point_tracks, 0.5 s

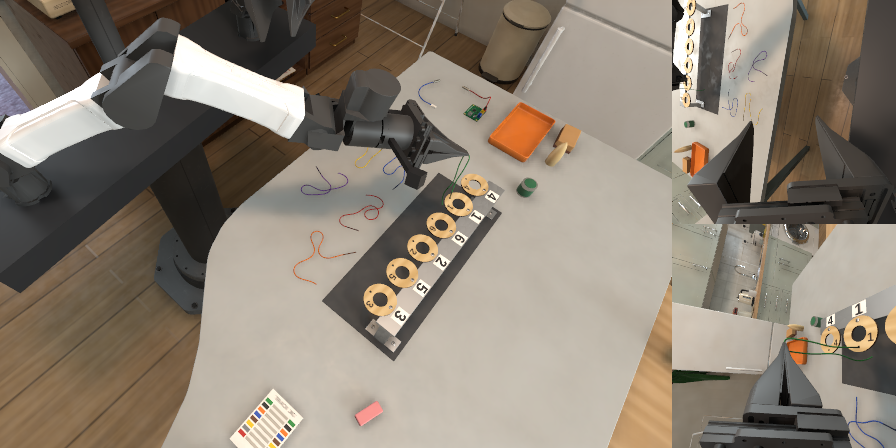R 211 -120 642, 95 1 32, -24 69 68, 0. L -118 -379 760, 13 90 43, -86 -11 50, 75. Camera 1439, 7 -52 -85
0: (396.6, 146.3, 0.603)
1: (463.3, 146.5, 0.635)
2: (457.8, 156.2, 0.649)
10: (262.6, -39.7, 0.709)
11: (257.4, 35.3, 0.784)
12: (294.8, 28.6, 0.736)

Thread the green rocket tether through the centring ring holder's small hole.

0: (393.0, 159.2, 0.629)
1: (457.1, 158.9, 0.662)
2: (451.9, 168.0, 0.676)
10: (262.6, -39.6, 0.709)
11: (257.3, 35.3, 0.784)
12: (294.8, 28.6, 0.736)
